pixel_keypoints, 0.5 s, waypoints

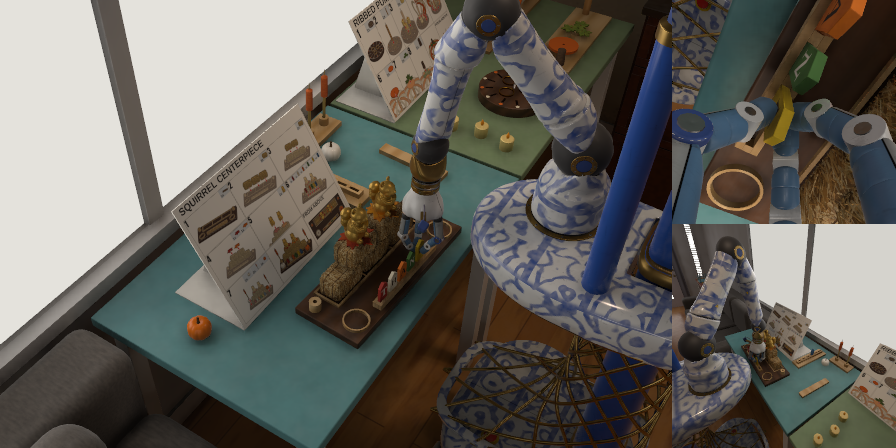R 179 47 1745, -4 81 58, -82 -36 45, 3, tips 0 -13 146, 6 5 145, -5 4 146. Base. Camera 1320, -1 -72 -70

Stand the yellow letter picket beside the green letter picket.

R586468503584536504578532502t500501500i499499499m501499499 B500500500
